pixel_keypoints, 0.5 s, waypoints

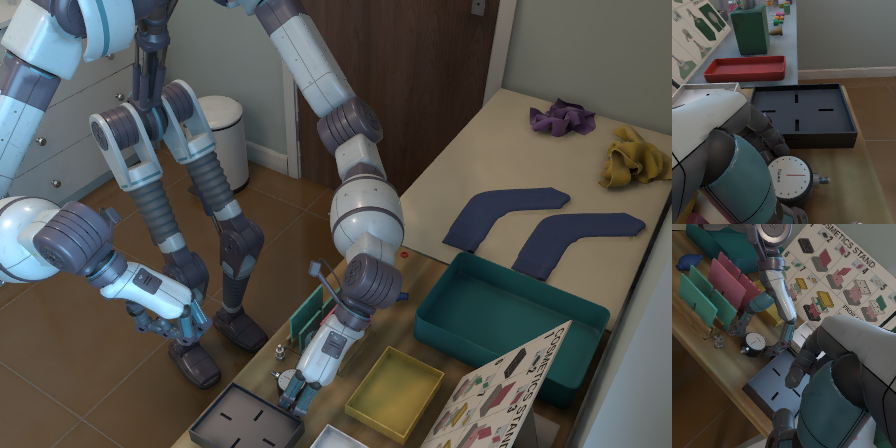R -278 193 1115, -1 76 65, 97 16 -18, 15, tips 24 34 133, 26 83 135, 8 54 93. L -76 298 1220, -41 59 69, 25 -66 71, 61, tips 22 -16 153, 30 -100 155, 6 -96 154. Camera 1769, 0 -76 -65

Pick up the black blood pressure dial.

R326595499t500499500i500500500m500500500 L484685490463709484453746499t500494500i500507500m499508501
